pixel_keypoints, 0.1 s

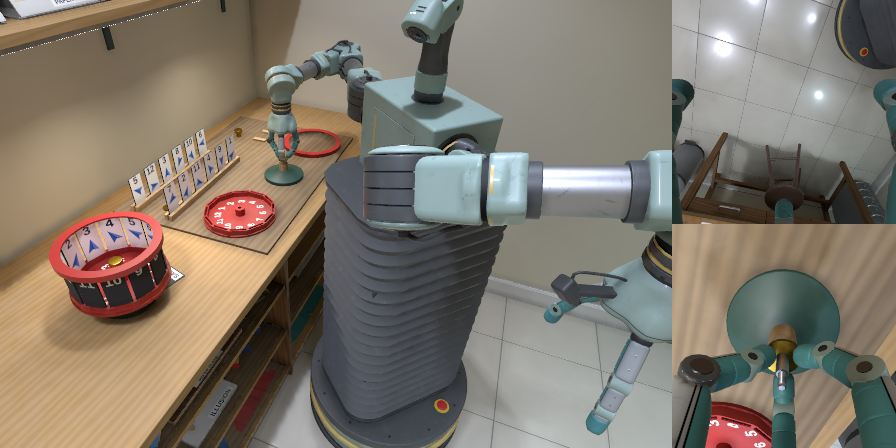R -170 -222 1387, -4 79 61, 87 33 -38, 16, tips 0 -16 146, 15 9 146, -13 7 146. L 315 162 495, -3 79 61, -43 -56 71, 142, tips 0 82 147, 71 -41 147, -71 -41 147. Base. Camera 759, 3 -79 -61

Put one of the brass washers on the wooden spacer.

R445350506444400504449403508t500506497i492496496m508496496 B500500500
